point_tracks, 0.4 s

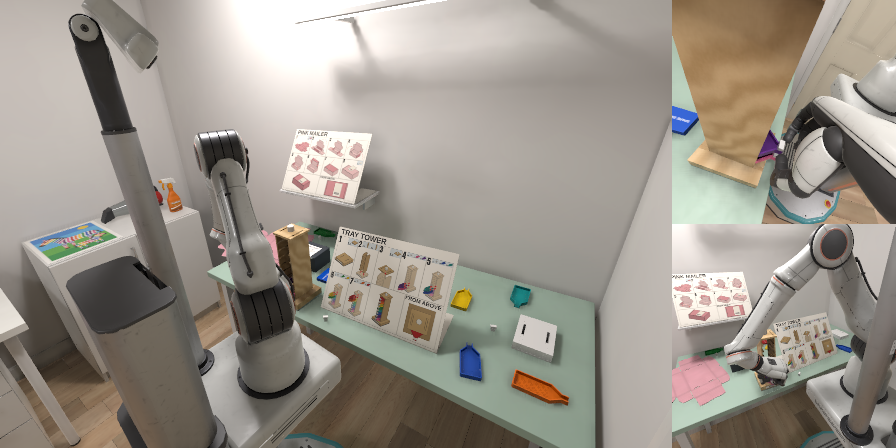R -199 250 1137, 23 80 56, 73 23 -64, 12, tips 25 43 154, 25 91 156, 9 61 103, -14 57 89, -30 56 81. Base. Camera 1561, -5 -91 -42
0: (267.5, 268.9, 1.071)
1: (276.5, 291.3, 1.147)
2: (282.0, 294.7, 1.127)
3: (0.025, 0.043, 0.154)
4: (0.025, 0.091, 0.156)
5: (0.009, 0.061, 0.103)
6: (-0.014, 0.057, 0.089)
7: (-0.030, 0.056, 0.081)
base: (0.000, 0.000, 0.000)

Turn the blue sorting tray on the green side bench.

0: (256.0, 271.5, 1.024)
1: (266.9, 295.2, 1.098)
2: (271.1, 297.8, 1.083)
3: (0.025, 0.047, 0.154)
4: (0.025, 0.084, 0.156)
5: (0.009, 0.062, 0.105)
6: (-0.014, 0.057, 0.094)
7: (-0.030, 0.055, 0.084)
